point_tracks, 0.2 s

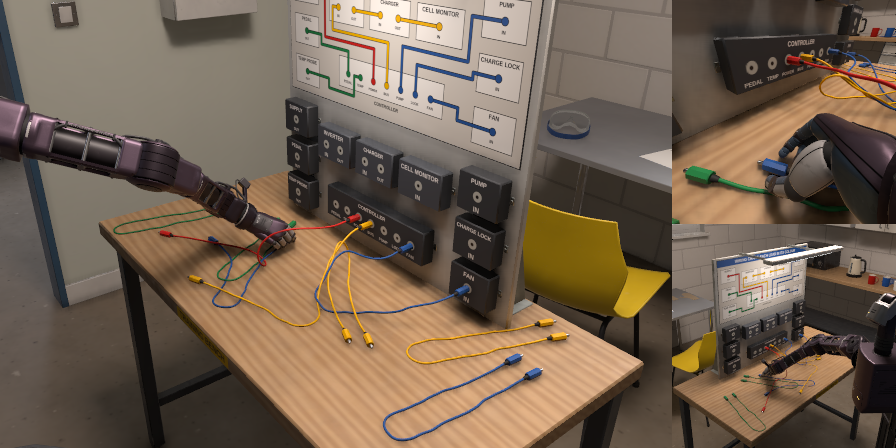R -126 34 1601, 30 43 85, 88 22 -42, 15, tips 13 20 104, 13 59 106, 6 36 62, -8 33 55, -18 33 50. Base. Camera 1568, 0 -89 -45
0: (265.2, 215.4, 1.499)
1: (278.3, 235.3, 1.608)
2: (290.2, 238.5, 1.593)
3: (0.013, 0.020, 0.104)
4: (0.013, 0.059, 0.106)
5: (0.006, 0.036, 0.062)
6: (-0.008, 0.033, 0.055)
7: (-0.018, 0.033, 0.050)
base: (0.000, 0.000, 0.000)

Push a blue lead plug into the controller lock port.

0: (266.0, 217.9, 1.503)
1: (279.1, 237.5, 1.612)
2: (291.0, 240.6, 1.598)
3: (0.013, 0.019, 0.104)
4: (0.013, 0.058, 0.106)
6: (-0.008, 0.034, 0.054)
